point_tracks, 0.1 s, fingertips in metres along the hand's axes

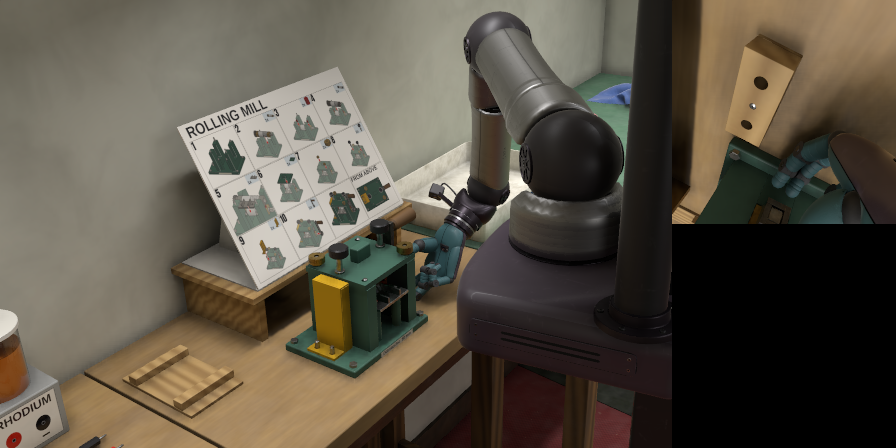R 112 91 1539, -81 29 -51, 6 91 42, 40, tips 15 19 124, 24 74 125, 7 74 125, -10 41 61, -21 39 58. Camera 798, -6 -91 -42
0: (447.5, 253.1, 1.600)
1: (397.3, 258.9, 1.526)
2: (398.3, 288.6, 1.551)
3 thumb: (0.015, 0.019, 0.124)
4 index: (0.024, 0.074, 0.125)
5 middle: (0.007, 0.074, 0.125)
6 ring: (-0.010, 0.041, 0.061)
7 little: (-0.021, 0.039, 0.058)

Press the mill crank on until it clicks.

0: (456.0, 247.7, 1.613)
1: (406.7, 253.2, 1.539)
2: (407.6, 282.8, 1.564)
4 index: (0.024, 0.075, 0.125)
6 ring: (-0.010, 0.041, 0.063)
7 little: (-0.021, 0.039, 0.059)
